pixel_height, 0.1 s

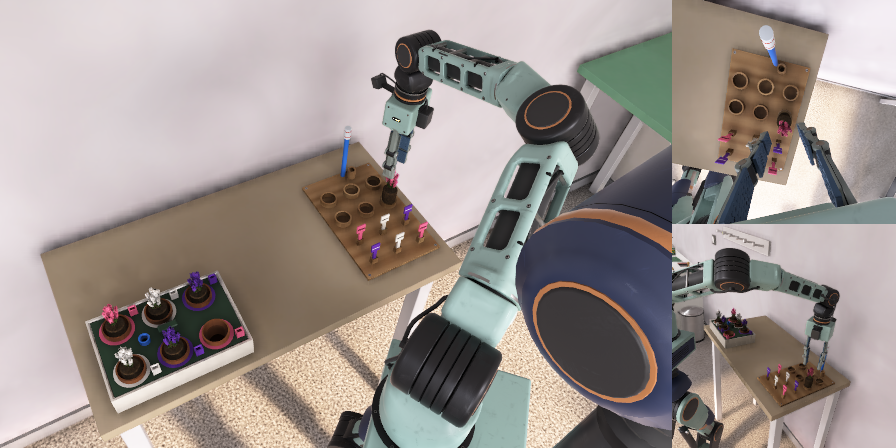R 195 873 908, 0 100 0, 51 0 86, 48. Base. Camera 1018, 6 77 64, 100 -7 0

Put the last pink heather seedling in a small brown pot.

R393169118500500500500 B500500500
